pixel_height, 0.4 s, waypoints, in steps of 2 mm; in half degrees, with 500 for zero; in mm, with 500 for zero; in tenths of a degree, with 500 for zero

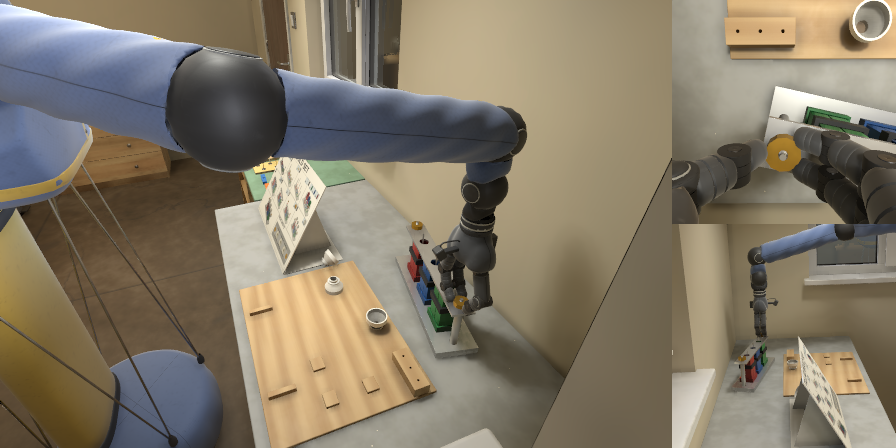R 245 573 578, -1 100 -1, -28 1 96, 21, tips 0 -26 176, 15 18 178, -15 19 178. Base. Camera 1471, -2 54 84, 100 4 0

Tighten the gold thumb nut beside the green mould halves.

R461297449499596499485t500509497i500494498m500493497 B500500500
